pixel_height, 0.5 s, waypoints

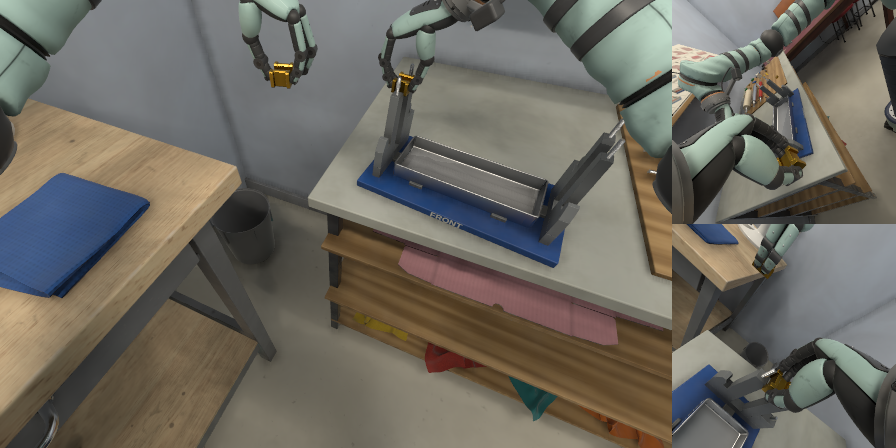R 101 234 458, 0 100 2, -86 -1 52, 20, tips 13 23 105, 18 55 105, 4 55 105. L -69 188 391, 0 100 0, -99 0 13, 20, tips 13 -23 104, 17 -55 105, 4 -55 105. Base. Head 0 34. Camera 396, 0 79 62, 100 0 0

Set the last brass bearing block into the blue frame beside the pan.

R399097135500500500485t502521493i499487496m500493497 L281071208500500500486t501481494i500513496m500507498 B500500500
